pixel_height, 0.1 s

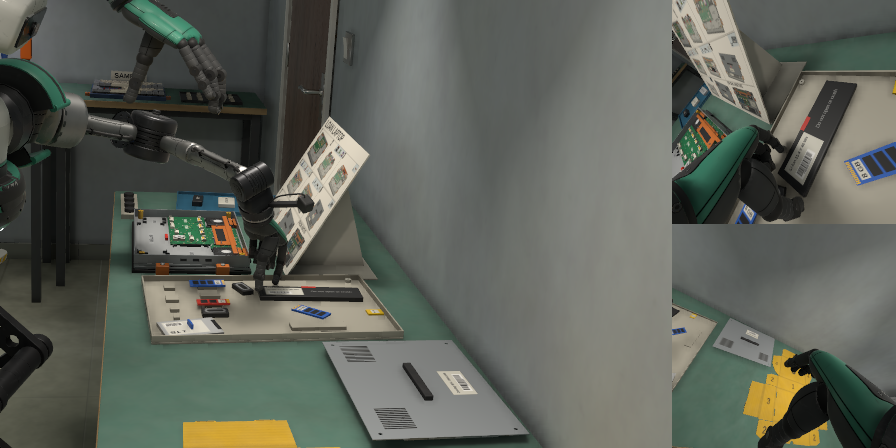R -202 215 1303, 0 100 0, 100 0 -7, 96, tips 15 -12 123, 21 106 124, 4 106 125, -13 107 122, -28 104 102. L -80 628 1765, -5 99 -16, -32 -17 -93, 46, tips 15 -4 124, 15 -88 124, 7 -43 74, -10 -40 66, -22 -39 59. Base. Camera 658, 2 27 96, 100 -8 0

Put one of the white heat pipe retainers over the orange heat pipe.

R173098444 L267282028499500501501t500500500i500499500m500500500r500500500l500500500 B500500500
